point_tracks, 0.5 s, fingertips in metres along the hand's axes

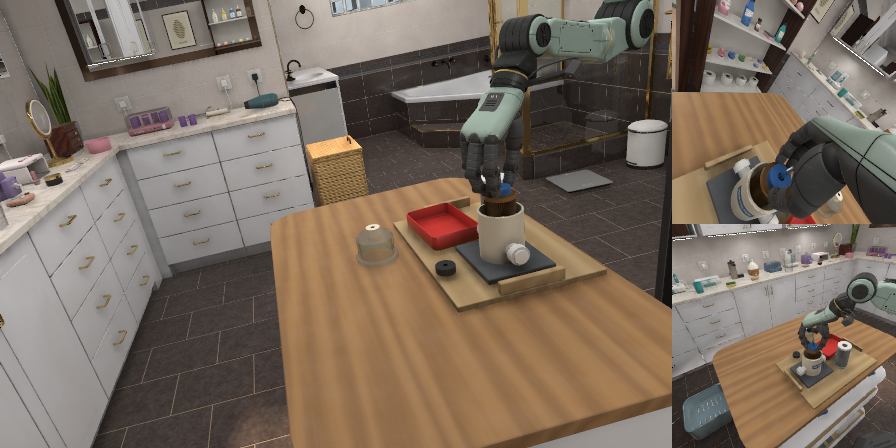R 294 -74 856, 18 90 39, -77 38 -51, 35, tips 19 28 149, 31 82 151, 8 83 150, -13 49 79. Camera 1271, -18 -90 -39
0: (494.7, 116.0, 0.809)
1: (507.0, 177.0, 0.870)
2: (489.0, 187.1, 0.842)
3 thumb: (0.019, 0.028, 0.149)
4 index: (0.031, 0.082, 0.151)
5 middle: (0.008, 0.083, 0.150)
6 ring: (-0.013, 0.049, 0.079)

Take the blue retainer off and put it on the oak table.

0: (494.7, 116.2, 0.809)
1: (504.3, 178.6, 0.865)
2: (491.9, 185.6, 0.846)
3 thumb: (0.020, 0.037, 0.147)
4 index: (0.031, 0.077, 0.150)
5 middle: (0.008, 0.078, 0.149)
6 ring: (-0.013, 0.049, 0.073)
